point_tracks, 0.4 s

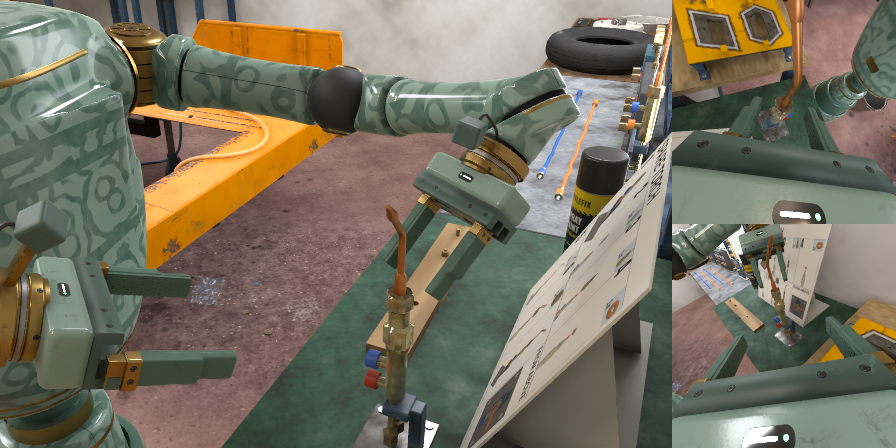R -117 81 514, 82 11 56, 47 42 -78, 110. L 84 49 645, -59 81 0, -56 -41 72, 60. Base. Camera 602, -1 -88 -48
0: (36.6, 316.7, 0.447)
1: (173.4, 281.8, 0.564)
2: (219.2, 367.2, 0.463)
10: (482.6, 176.6, 0.644)
11: (391.0, 252.5, 0.673)
12: (441.1, 287.9, 0.616)
base: (0.000, 0.000, 0.000)

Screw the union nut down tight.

0: (36.6, 316.1, 0.447)
1: (173.3, 281.5, 0.565)
2: (219.1, 366.6, 0.464)
10: (463.2, 104.6, 0.645)
11: (388.1, 200.0, 0.658)
12: (456.4, 222.1, 0.617)
